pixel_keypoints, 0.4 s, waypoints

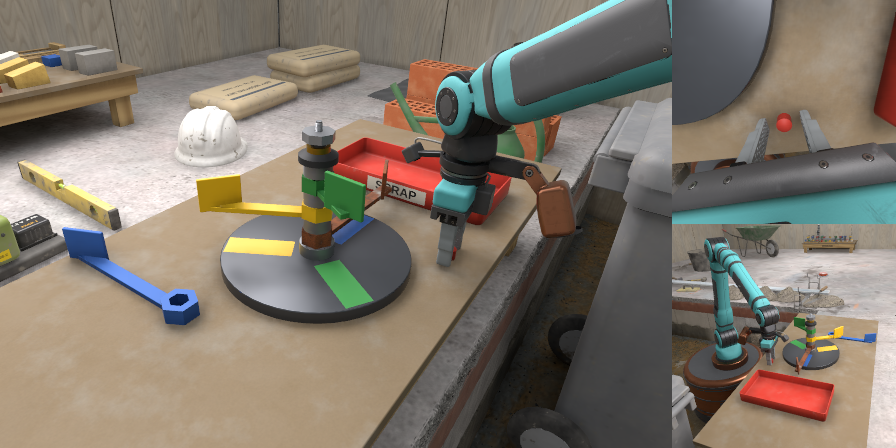R 173 38 745, -3 86 50, 47 -43 77, 44. Base. Camera 618, 3 -86 -50

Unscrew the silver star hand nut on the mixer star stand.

R627415491606542485621508498 B500500500
